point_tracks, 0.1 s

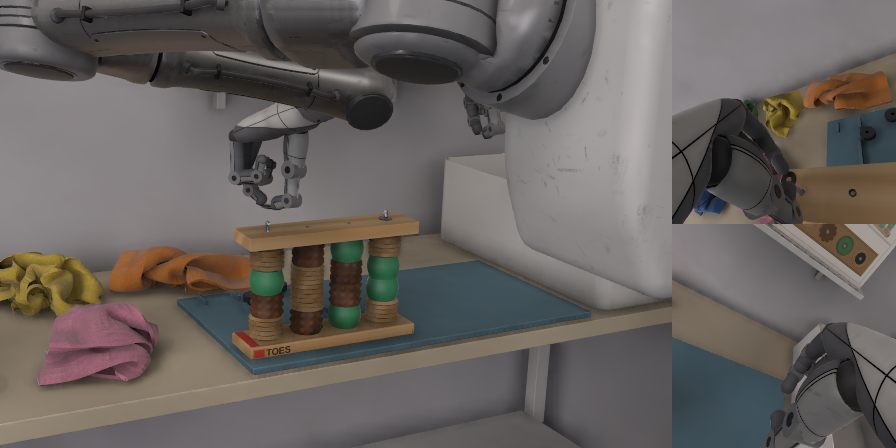R 203 -124 1401, -3 97 25, -22 -25 94, 10, tips 17 32 123, 18 69 123, 7 47 80, -11 43 71. L -84 -24 1241, -9 95 29, 84 23 -49, 2, tips 17 -37 123, 19 -63 124, 7 -47 76, -11 -44 67. Base. Camera 1288, 3 -97 -25
0: (487.8, 45.0, 1.371)
1: (485.7, 134.8, 1.387)
2: (478.0, 131.1, 1.415)
3: (0.017, 0.032, 0.123)
4: (0.018, 0.069, 0.123)
5: (0.007, 0.047, 0.080)
6: (-0.011, 0.043, 0.071)
10: (273.8, 107.0, 1.207)
11: (273.7, 205.7, 1.236)
12: (259.3, 201.8, 1.247)
13: (0.017, -0.037, 0.123)
14: (0.019, -0.063, 0.124)
15: (0.007, -0.047, 0.076)
16: (-0.011, -0.044, 0.067)
base: (0.000, 0.000, 0.000)

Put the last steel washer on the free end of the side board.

0: (488.0, 45.1, 1.370)
1: (485.9, 134.8, 1.387)
2: (478.2, 131.2, 1.415)
6: (-0.011, 0.043, 0.070)
10: (273.9, 109.4, 1.207)
11: (273.1, 207.9, 1.236)
12: (260.0, 204.3, 1.246)
13: (0.018, -0.038, 0.122)
14: (0.019, -0.060, 0.123)
16: (-0.011, -0.044, 0.068)
